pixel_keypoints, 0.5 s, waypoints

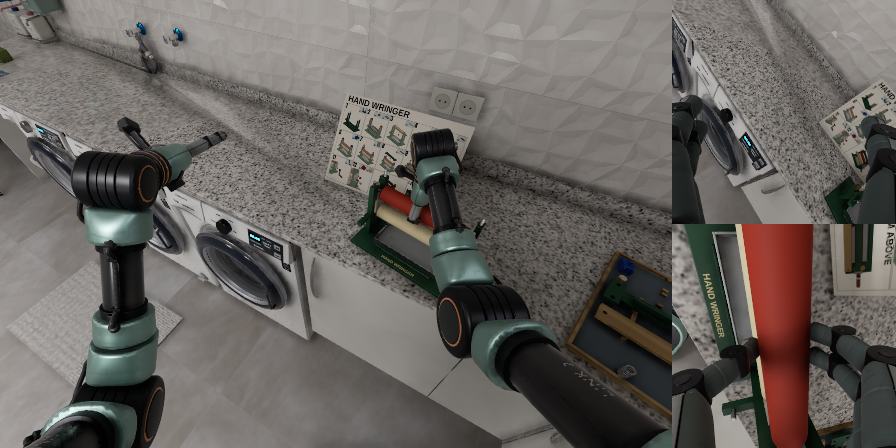R 222 -30 793, 17 47 86, 62 -73 28, 36, tips 0 -27 145, 12 27 146, -12 27 147. L -287 -132 609, -7 -34 94, 87 -48 -11, 126, tips 0 75 145, 12 -74 147, -12 -74 147. Base. Head 0 49. Camera 756, 0 -66 -75

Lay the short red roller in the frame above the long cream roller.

R587446510580494511589476506t500527489i500479493m500479493 L325413499384369499323426499 B500500500 E499500
